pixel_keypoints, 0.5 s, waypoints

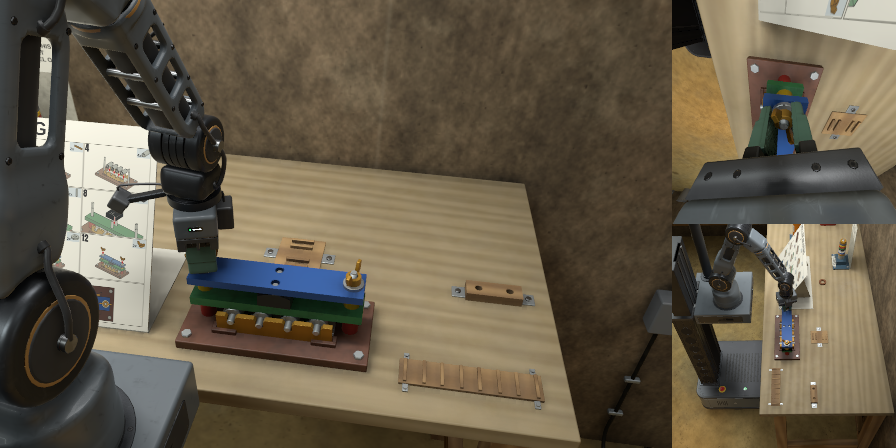R -189 47 839, -3 80 60, -17 -60 78, 21. Base. Camera 1522, 3 -80 -60

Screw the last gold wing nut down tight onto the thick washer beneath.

R356444499356574483376526514 B500500500
